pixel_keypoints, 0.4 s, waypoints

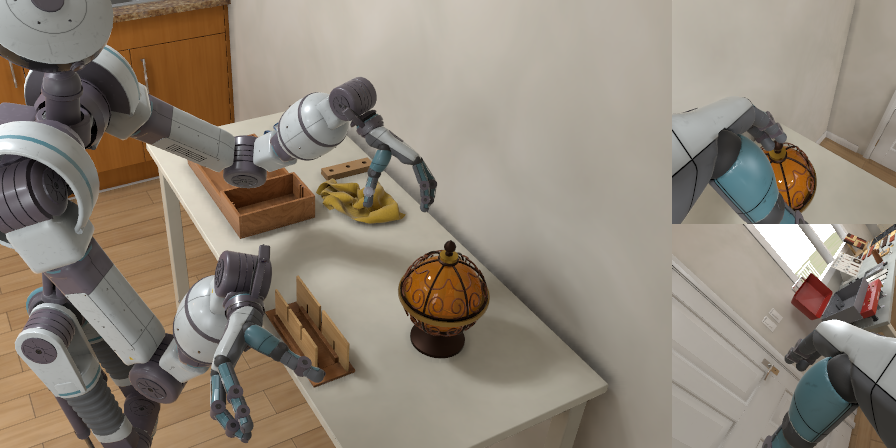R -84 259 1163, 68 61 -39, -70 41 -58, 119, tips 21 -14 152, 30 130 154, 6 130 155. L 136 -50 1745, -7 99 11, -99 -8 9, 105, tips 21 5 153, 33 -121 154, 9 -120 154. Base. Camera 1379, 2 -80 -59

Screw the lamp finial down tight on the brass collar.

R393677500476722500407796500t500500500 L528372510505455490564446510t500509499i500493499m500490500 B500500500
